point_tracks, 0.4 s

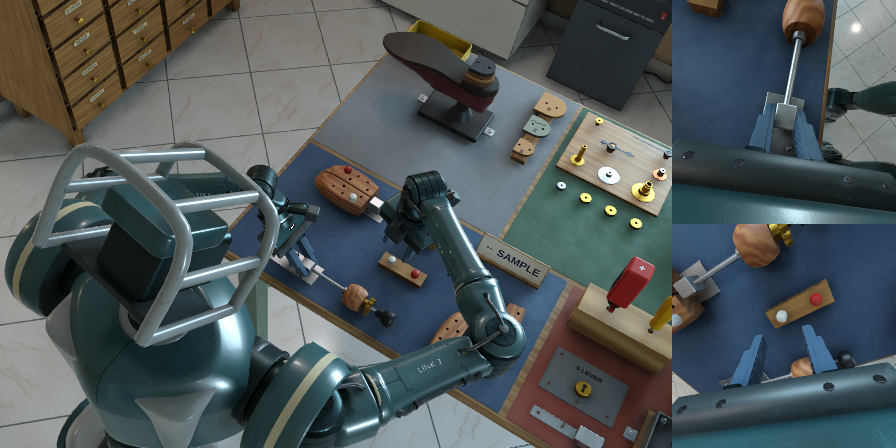R 123 45 1463, -15 50 85, 65 70 -29, 44. L -60 84 1501, 40 75 52, -57 65 -50, 22. Base. Camera 1308, 8 -56 -82
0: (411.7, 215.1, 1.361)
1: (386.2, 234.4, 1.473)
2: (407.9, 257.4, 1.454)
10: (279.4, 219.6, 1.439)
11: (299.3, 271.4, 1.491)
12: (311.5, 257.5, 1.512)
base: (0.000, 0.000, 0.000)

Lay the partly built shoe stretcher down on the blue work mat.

0: (401.0, 211.9, 1.390)
1: (382.9, 235.8, 1.502)
2: (403.6, 257.3, 1.475)
10: (279.1, 219.2, 1.438)
11: (302.3, 267.4, 1.495)
12: (308.3, 260.6, 1.505)
